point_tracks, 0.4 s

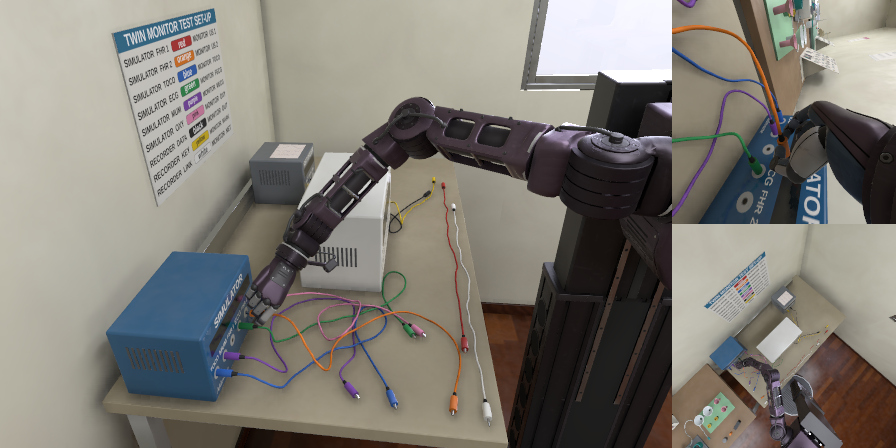R -149 174 867, -58 69 43, -13 45 -89, 3, tips 16 28 90, 17 48 91, 6 38 53, -9 36 46, -19 36 42. Base. Camera 666, -4 -87 -49
0: (290.2, 274.7, 0.815)
1: (257.5, 311.6, 0.877)
2: (254.1, 319.1, 0.857)
3: (0.016, 0.028, 0.090)
4: (0.017, 0.048, 0.091)
5: (0.006, 0.038, 0.053)
6: (-0.009, 0.036, 0.046)
7: (-0.019, 0.036, 0.042)
base: (0.000, 0.000, 0.000)

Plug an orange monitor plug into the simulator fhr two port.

0: (292.8, 268.4, 0.870)
1: (261.6, 303.9, 0.931)
2: (258.9, 310.0, 0.913)
3: (0.016, 0.036, 0.086)
4: (0.017, 0.039, 0.086)
7: (-0.018, 0.035, 0.043)
